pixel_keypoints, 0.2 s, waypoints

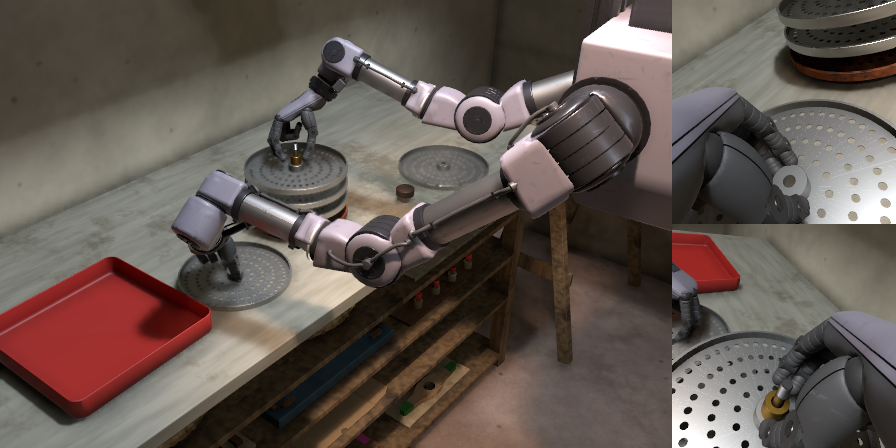R -87 -145 1602, 0 97 22, -100 0 -2, 32, tips 15 24 124, 23 71 125, 5 70 125, -11 40 66, -27 38 59. L -198 86 1481, 27 75 60, 32 52 -79, 25, tips 15 -23 125, 22 -63 125, 5 -62 125, -12 -43 56, -28 -40 51. Base. Camera 866, -1 -85 -52

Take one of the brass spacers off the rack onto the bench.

R457310500466396500450396500t500510500i499489500m500489500r500500500l500500500 L375497501401577499395556502t500500500i500500500m500499500r500500500l500501500 B500500500
